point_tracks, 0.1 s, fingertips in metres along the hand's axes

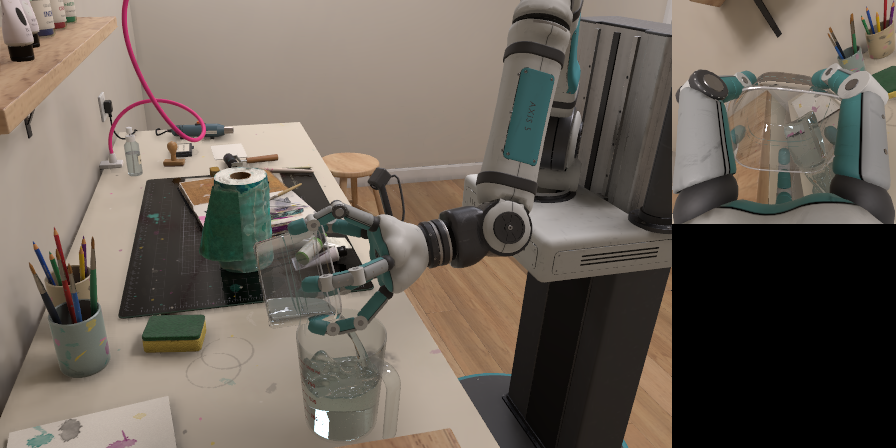R -35 60 721, -97 21 -14, 13 89 45, 111, tips 0 -61 147, 59 -19 147, 38 52 146, -38 52 147, -58 -19 147. Camera 602, 0 -91 -42
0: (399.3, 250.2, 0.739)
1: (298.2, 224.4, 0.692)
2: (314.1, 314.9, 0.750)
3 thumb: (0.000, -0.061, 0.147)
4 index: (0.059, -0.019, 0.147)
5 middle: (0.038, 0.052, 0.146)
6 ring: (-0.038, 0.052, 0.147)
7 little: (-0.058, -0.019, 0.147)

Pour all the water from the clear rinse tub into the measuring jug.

0: (403.7, 255.2, 0.753)
1: (312.7, 227.6, 0.695)
2: (315.0, 310.1, 0.744)
3 thumb: (0.000, -0.053, 0.147)
4 index: (0.042, -0.013, 0.145)
5 middle: (0.027, 0.036, 0.145)
6 ring: (-0.027, 0.037, 0.145)
7 little: (-0.041, -0.013, 0.145)
